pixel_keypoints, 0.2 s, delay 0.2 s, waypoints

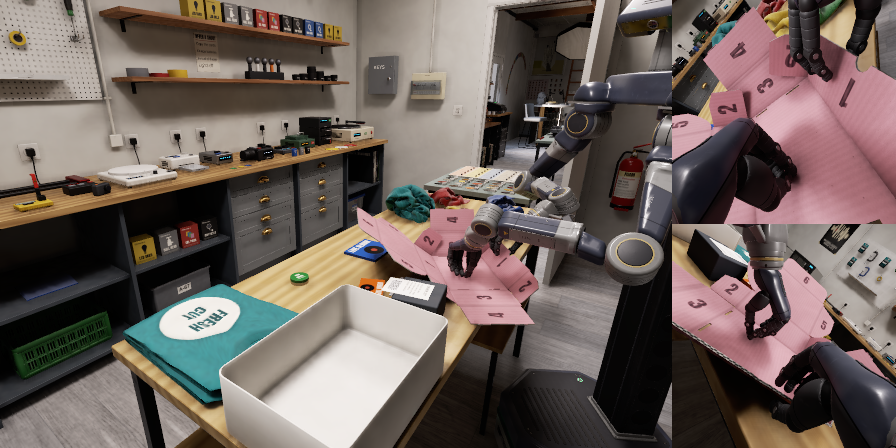R 525 90 1196, -30 90 32, -95 -29 -9, 17, tips 15 30 124, 21 63 126, 4 63 125, -13 62 122, -28 65 109. L 393 148 1140, 0 94 34, 5 34 -94, 0, tips 11 -37 120, 21 -43 123, 3 -46 123, -12 -51 122, -27 -53 110. Base. Camera 1336, -1 -94 -33

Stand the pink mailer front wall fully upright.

R681490500667543500659539500t500504500i500494500m500495500r500494500l500496500 L634522504631581499627574506t500499500i502493503m498494504r500500500l500500500 B500500500
